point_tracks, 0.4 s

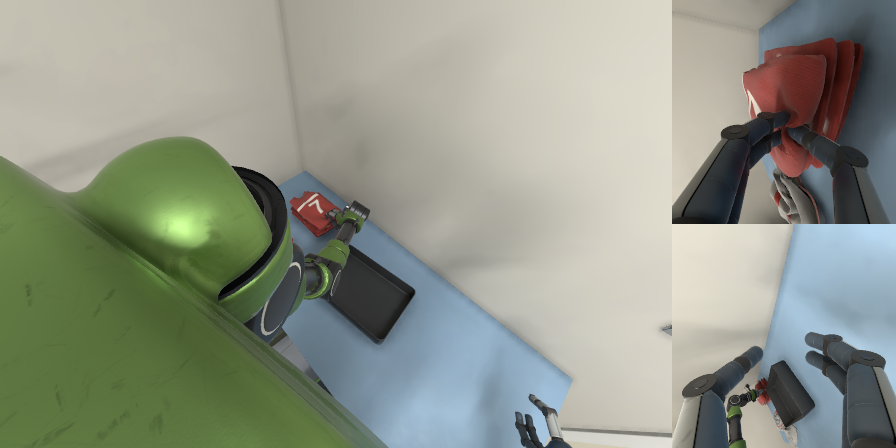R 482 465 611, 18 -27 94, -12 95 30, 46, tips 0 -32 145, 12 31 147, -12 31 147. L -30 -33 1116, -59 -23 78, 32 82 48, 0, tips 0 13 142, 12 -1 146, -12 -2 146. Base. Head 48 52. Camera 1780, 0 -61 -79
0: (562.1, 468.6, 0.498)
1: (533.7, 400.1, 0.601)
2: (524.2, 419.2, 0.621)
3: (0.000, -0.032, 0.145)
4: (0.012, 0.031, 0.147)
5: (-0.012, 0.031, 0.147)
10: (344.8, 221.6, 1.023)
11: (329.2, 217.6, 1.121)
12: (327.7, 213.9, 1.112)
13: (0.000, 0.013, 0.142)
14: (0.012, -0.001, 0.146)
15: (-0.012, -0.002, 0.146)
base: (0.000, 0.000, 0.000)
head: (0.837, 0.907)

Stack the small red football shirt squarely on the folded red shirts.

0: (562.1, 468.5, 0.498)
1: (533.6, 400.2, 0.601)
2: (524.1, 419.1, 0.621)
5: (-0.012, 0.032, 0.147)
10: (344.9, 221.8, 1.024)
11: (329.3, 217.8, 1.123)
12: (327.9, 214.1, 1.113)
13: (0.000, -0.011, 0.130)
14: (0.012, 0.021, 0.132)
15: (-0.012, 0.018, 0.134)
head: (0.835, 0.908)
